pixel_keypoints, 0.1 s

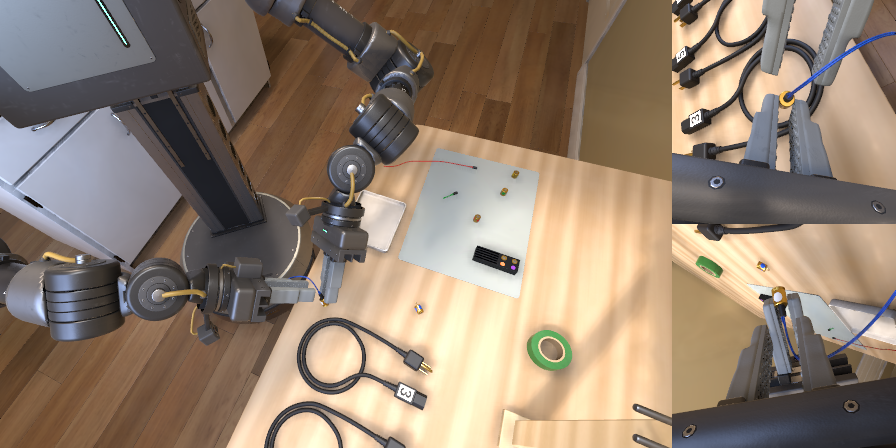R -52 107 549, 88 11 47, -43 -24 87, 20. L -12 116 572, -16 97 19, -43 -24 87, 11. Camera 636, -8 -50 -86

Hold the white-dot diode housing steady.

R393595505473606504465591504 L503498500489598492495605508
